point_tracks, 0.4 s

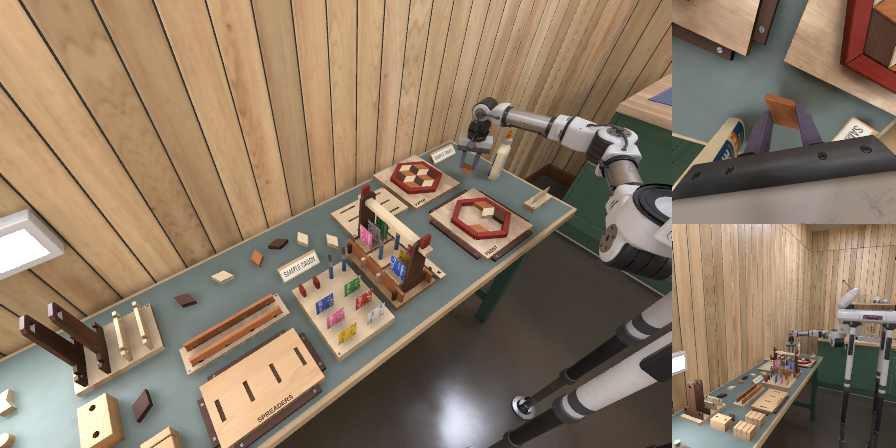R 503 -224 1228, 4 69 72, -95 -20 24, 33. Base. Camera 809, -4 -69 -72
0: (475.5, 136.3, 1.141)
1: (474.2, 165.2, 1.221)
2: (459.6, 163.1, 1.234)
base: (0.000, 0.000, 0.000)

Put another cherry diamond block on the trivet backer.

0: (483.5, 132.9, 1.079)
1: (480.2, 162.9, 1.162)
2: (467.7, 162.2, 1.168)
